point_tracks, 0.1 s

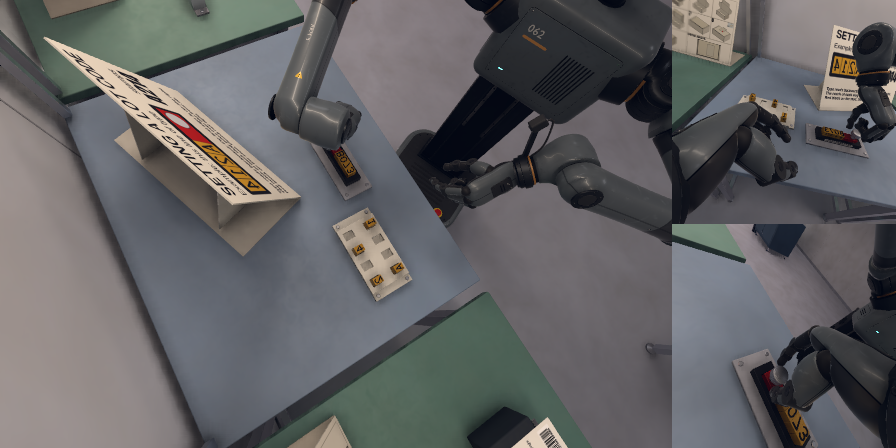R -5 -206 743, -11 29 95, 45 -84 31, 19, tips 16 22 123, 26 71 125, 6 43 74, -13 40 66. L 233 -104 680, -60 -32 74, 60 -79 14, 17, tips 16 -23 123, 26 -70 125, 6 -44 75, -13 -40 66. Base. Camera 715, 11 -28 -95
0: (339.4, 103.1, 0.629)
1: (329.2, 142.3, 0.737)
2: (336.7, 130.1, 0.749)
3: (0.016, 0.022, 0.123)
4: (0.026, 0.071, 0.125)
5: (0.006, 0.043, 0.074)
6: (-0.013, 0.040, 0.066)
10: (496.4, 188.1, 0.591)
11: (447.1, 168.4, 0.682)
12: (437.7, 181.4, 0.677)
13: (0.016, -0.023, 0.123)
14: (0.026, -0.070, 0.125)
15: (0.006, -0.044, 0.075)
16: (-0.013, -0.040, 0.066)
base: (0.000, 0.000, 0.000)

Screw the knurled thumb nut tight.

0: (339.9, 102.2, 0.628)
1: (332.9, 142.4, 0.737)
2: (332.6, 128.0, 0.748)
5: (0.006, 0.043, 0.075)
6: (-0.013, 0.040, 0.067)
10: (496.7, 187.8, 0.591)
11: (447.3, 168.2, 0.682)
12: (437.9, 181.2, 0.677)
14: (0.025, -0.070, 0.125)
15: (0.006, -0.044, 0.074)
